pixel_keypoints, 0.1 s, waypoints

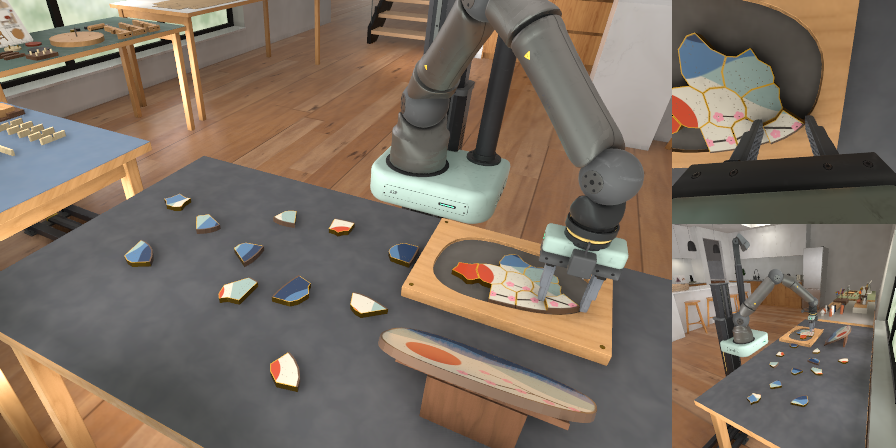R 375 121 755, -1 83 56, 91 24 -34, 54. Base. Camera 1339, 1 -83 -56

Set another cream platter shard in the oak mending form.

R748521502704600500745619505 B500501500
